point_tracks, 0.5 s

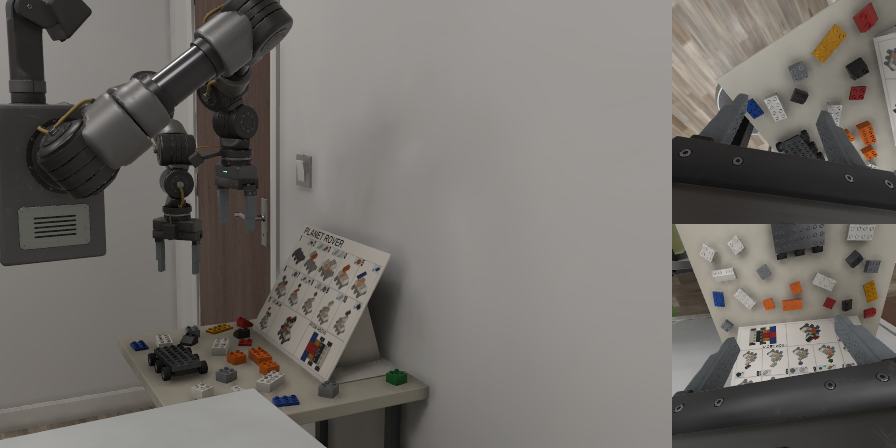R -210 -6 1522, -1 99 16, -57 -14 81, 110. L -384 106 1754, -1 99 16, 97 5 -26, 80. Base. Camera 571, 1 -99 -16
0: (235.0, 163.6, 1.502)
1: (250.0, 224.8, 1.469)
2: (222.0, 216.2, 1.574)
10: (176.4, 218.0, 1.734)
11: (196.4, 268.1, 1.741)
12: (159.1, 265.2, 1.767)
base: (0.000, 0.000, 0.000)

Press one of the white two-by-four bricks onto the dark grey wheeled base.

0: (234.9, 163.6, 1.503)
1: (249.9, 224.8, 1.469)
2: (221.9, 216.2, 1.575)
10: (171.4, 237.0, 1.714)
11: (186.2, 289.4, 1.703)
12: (159.2, 282.5, 1.764)
